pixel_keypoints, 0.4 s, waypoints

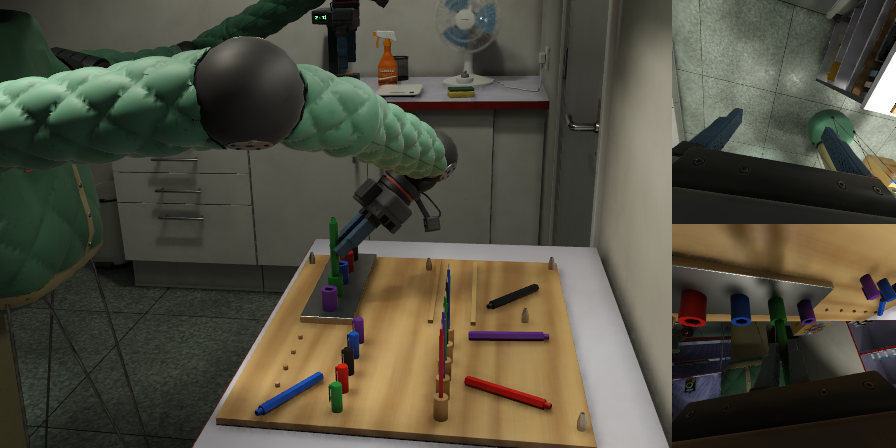R 7 38 1227, -70 71 0, 31 31 -90, 13. L 27 -387 1786, 4 94 33, -18 34 -93, 110. Base. Camera 555, -4 -94 -34

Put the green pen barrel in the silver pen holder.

R555464503501538498506544507 L509177500506261500515250500 B500500500
